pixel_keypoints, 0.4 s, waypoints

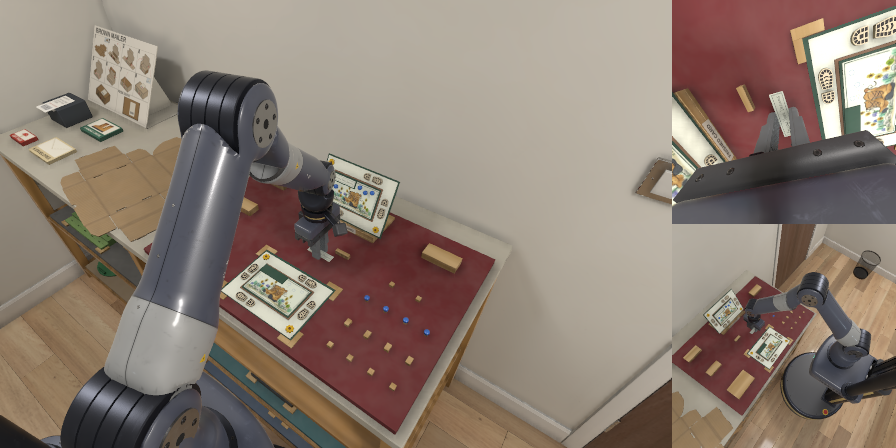R -39 65 950, 2 72 69, -59 56 -57, 17. Base. Camera 764, -1 -72 -69

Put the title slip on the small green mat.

R437501471447549472438561476 B500500500
